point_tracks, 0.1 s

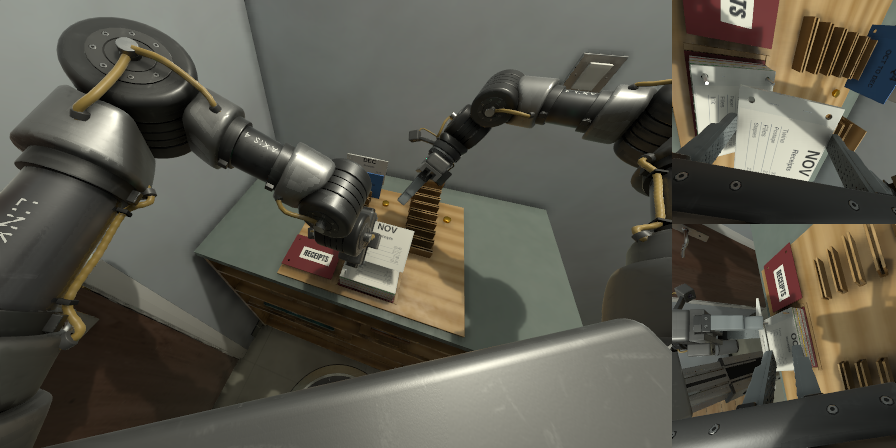R 172 -64 571, -60 74 32, 26 -20 94, 20. L 76 39 559, 31 14 94, 29 -96 5, 104. Base. Camera 611, 0 -63 -78
0: (437.5, 159.0, 0.533)
1: (402.7, 198.7, 0.552)
2: (402.4, 197.2, 0.590)
10: (354.4, 233.9, 0.447)
11: (372.4, 214.8, 0.563)
12: (358.5, 262.5, 0.556)
base: (0.000, 0.000, 0.000)

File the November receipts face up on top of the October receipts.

0: (429.6, 147.8, 0.558)
1: (396.4, 186.5, 0.594)
2: (397.1, 183.8, 0.630)
10: (355.6, 230.8, 0.456)
11: (370.5, 222.5, 0.578)
12: (357.7, 265.2, 0.554)
